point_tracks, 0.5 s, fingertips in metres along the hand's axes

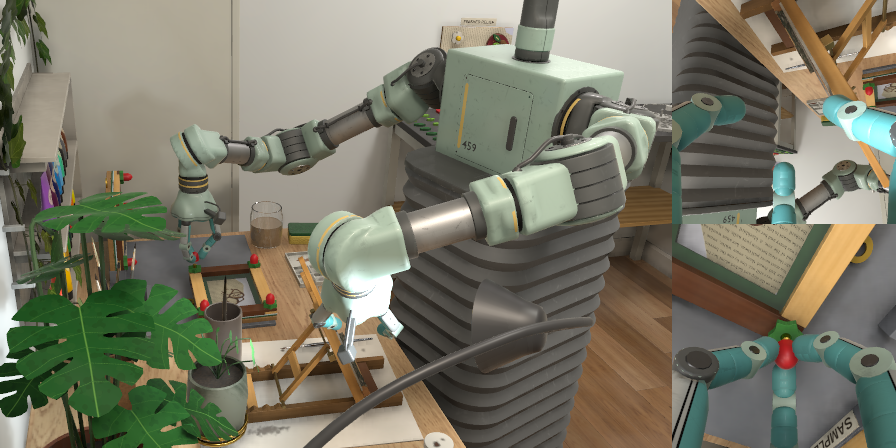R -301 63 1468, -6 91 41, -96 5 -27, 11, tips 0 -12 146, 13 8 146, -11 7 146. L 36 128 994, 9 41 91, -93 37 -8, 61, tips 0 39 147, 33 -19 146, -33 -19 146. Base. Camera 763, 6 -91 -42
0: (192.9, 200.8, 1.419)
1: (201.4, 252.1, 1.472)
2: (186.7, 253.0, 1.464)
3 thumb: (0.000, -0.012, 0.146)
4 index: (0.013, 0.008, 0.146)
5 middle: (-0.011, 0.007, 0.146)
10: (355.1, 284.0, 0.886)
11: (334.2, 322.1, 0.991)
12: (385.9, 300.9, 0.998)
13 thumb: (0.000, 0.039, 0.147)
14 index: (0.033, -0.019, 0.146)
15 middle: (-0.033, -0.019, 0.146)
base: (0.000, 0.000, 0.000)

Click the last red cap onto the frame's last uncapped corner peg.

0: (193.2, 208.4, 1.425)
1: (203.2, 259.1, 1.480)
2: (185.4, 260.3, 1.470)
3 thumb: (0.000, 0.011, 0.131)
4 index: (-0.016, -0.010, 0.121)
5 middle: (0.018, -0.010, 0.122)
10: (355.0, 284.2, 0.886)
11: (334.0, 322.2, 0.991)
12: (385.8, 301.0, 0.998)
15 middle: (-0.034, -0.020, 0.146)
